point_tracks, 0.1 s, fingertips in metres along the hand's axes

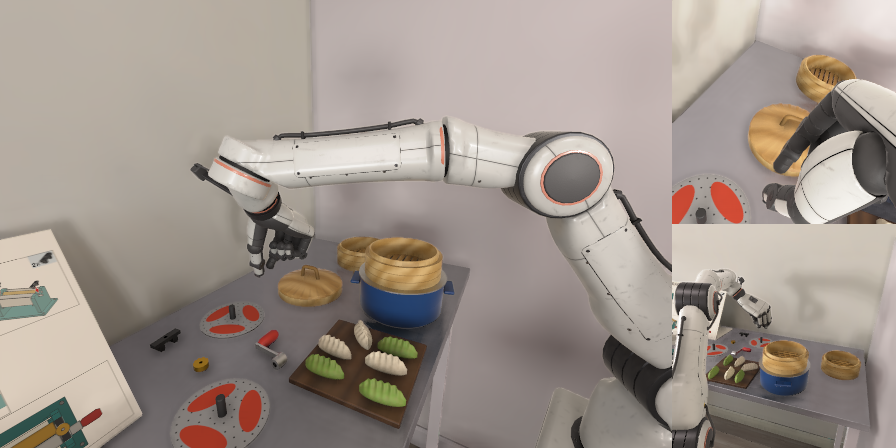R -155 91 689, -27 85 45, 49 -28 83, 4, tips 21 48 177, 23 84 178, 8 62 106, -14 57 94, -31 55 85. Base. Camera 428, 0 -96 -29
0: (275.3, 217.4, 0.635)
1: (261.4, 266.0, 0.679)
2: (268.9, 261.8, 0.699)
3 thumb: (0.021, 0.048, 0.177)
4 index: (0.023, 0.084, 0.178)
5 middle: (0.008, 0.062, 0.106)
6 ring: (-0.014, 0.057, 0.094)
7 little: (-0.031, 0.055, 0.085)
base: (0.000, 0.000, 0.000)

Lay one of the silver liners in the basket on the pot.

0: (262.6, 224.2, 0.633)
1: (249.0, 272.4, 0.676)
2: (257.0, 267.9, 0.697)
3 thumb: (0.021, 0.047, 0.176)
4 index: (0.022, 0.086, 0.178)
5 middle: (0.008, 0.062, 0.105)
6 ring: (-0.014, 0.056, 0.094)
7 little: (-0.030, 0.055, 0.085)
